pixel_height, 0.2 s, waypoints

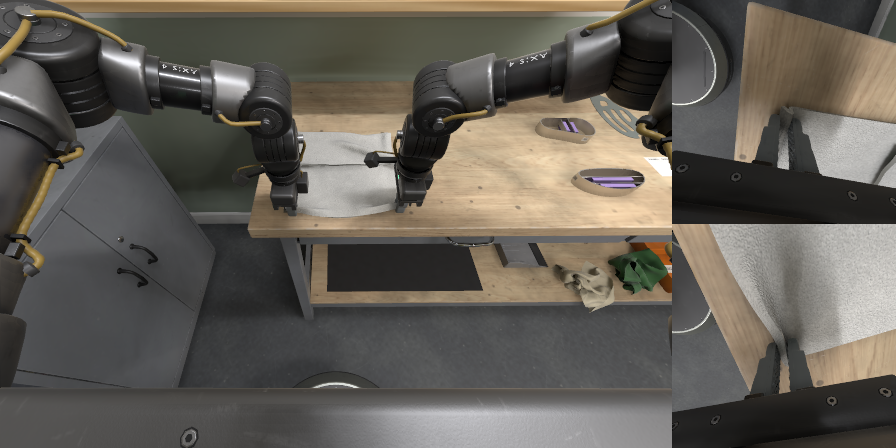R 154 507 421, 0 100 9, 1 -9 100, 11. L -104 507 411, 0 100 9, 1 -9 100, 11. Base. Head 0 54. Camera 675, 0 81 58, 100 0 0

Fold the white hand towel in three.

R399203167500500500496 L291207167500500500497 B500500500
